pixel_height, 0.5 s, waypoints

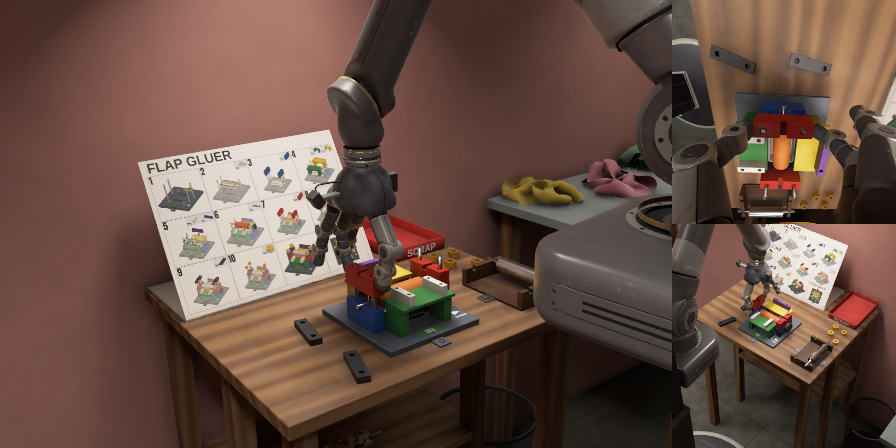R 28 433 1065, -1 100 2, -55 -2 83, 74, tips 0 -50 176, 30 94 177, 0 47 178, -30 100 175. Base. Camera 547, -1 32 95, 100 4 0

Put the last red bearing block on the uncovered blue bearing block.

R364282088500501500485t500516498i500500500m500476496r500500500 B500500499
